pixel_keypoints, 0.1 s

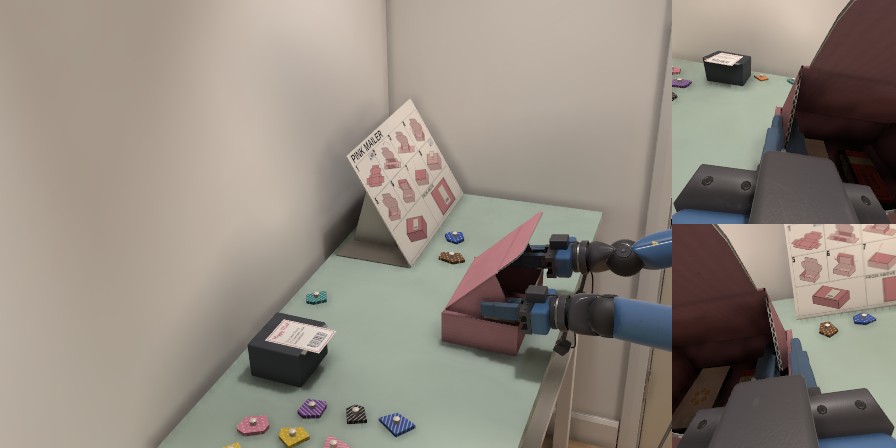R 382 68 1737, -90 0 44, 39 -46 80, 18. L 293 160 1566, -88 -2 47, 44 -41 80, 6. Base. Camera 964, -6 -89 -45

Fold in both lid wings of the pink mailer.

R734548500675553499679538502 L713629500651618498648626501 B500500500
